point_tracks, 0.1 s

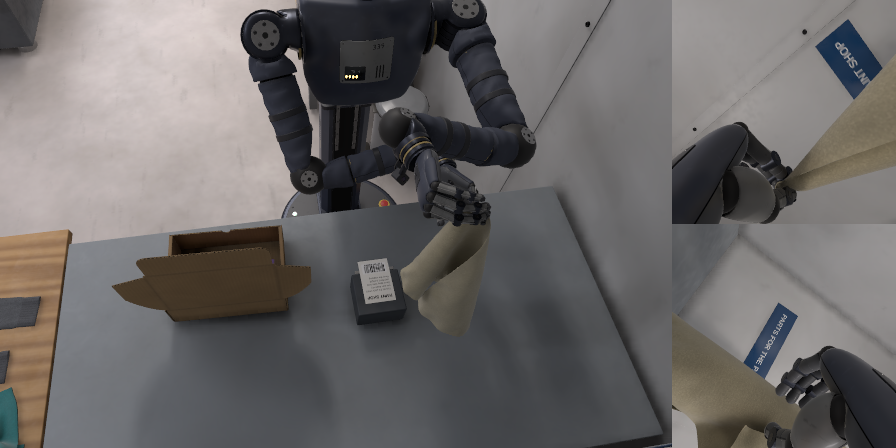R 256 0 1079, -40 80 -46, 91 29 -28, 29, tips 15 26 124, 21 70 125, 4 70 125, -13 71 121, -28 73 109. L 233 -13 787, 88 40 -26, 48 -71 52, 0, tips 13 -41 124, 21 -49 125, 5 -50 125, -12 -47 121, -28 -49 110. Base. Camera 1196, 3 -49 -87
0: (464.7, 181.9, 1.133)
1: (439.2, 219.7, 1.086)
2: (460.7, 226.1, 1.072)
3: (0.015, 0.026, 0.124)
4: (0.021, 0.070, 0.125)
5: (0.004, 0.070, 0.125)
6: (-0.013, 0.071, 0.121)
7: (-0.028, 0.073, 0.109)
10: (410.9, 186.6, 0.818)
11: (480.7, 210.7, 0.792)
12: (476.6, 219.3, 0.782)
13: (0.013, -0.041, 0.124)
14: (0.021, -0.049, 0.125)
15: (0.005, -0.050, 0.125)
16: (-0.012, -0.047, 0.121)
17: (-0.028, -0.049, 0.110)
base: (0.000, 0.000, 0.000)

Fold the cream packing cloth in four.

0: (466.0, 188.3, 1.123)
1: (437.7, 224.7, 1.077)
2: (458.4, 232.3, 1.063)
3: (0.015, 0.025, 0.124)
4: (0.021, 0.070, 0.126)
5: (0.004, 0.069, 0.125)
10: (410.8, 186.6, 0.818)
11: (480.7, 210.6, 0.792)
12: (476.6, 219.3, 0.781)
13: (0.020, -0.074, 0.107)
14: (0.019, -0.028, 0.115)
15: (0.005, -0.040, 0.120)
